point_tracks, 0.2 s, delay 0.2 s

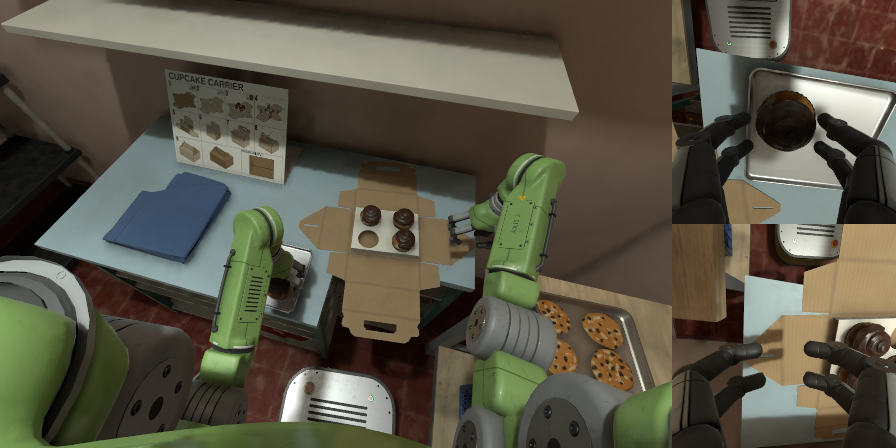R 348 42 749, -14 53 84, -98 -17 -6, 40, tips 18 -28 130, 18 28 131, -18 28 130, -18 -28 130. L -147 147 736, 0 54 84, -99 -12 7, 74, tips 19 45 147, 18 -45 146, -18 -45 146, -18 45 146. Base. Head 8 57. Camera 745, 0 -54 -84
0: (492.2, 213.7, 0.649)
1: (475.5, 240.3, 0.751)
2: (454.1, 236.7, 0.748)
3: (0.018, -0.028, 0.130)
4: (0.018, 0.028, 0.131)
5: (-0.018, 0.028, 0.130)
6: (-0.018, -0.028, 0.130)
10: (270.6, 258.9, 0.635)
11: (262.0, 276.4, 0.739)
12: (296.7, 281.0, 0.732)
13: (0.019, 0.045, 0.147)
14: (0.018, -0.045, 0.146)
15: (-0.018, -0.045, 0.146)
16: (-0.018, 0.045, 0.146)
base: (0.000, 0.000, 0.000)
head: (0.141, 0.995)

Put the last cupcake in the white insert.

0: (492.1, 213.7, 0.649)
1: (475.6, 240.3, 0.751)
2: (454.1, 236.7, 0.748)
10: (269.5, 266.3, 0.630)
11: (260.9, 282.9, 0.734)
12: (296.0, 287.7, 0.727)
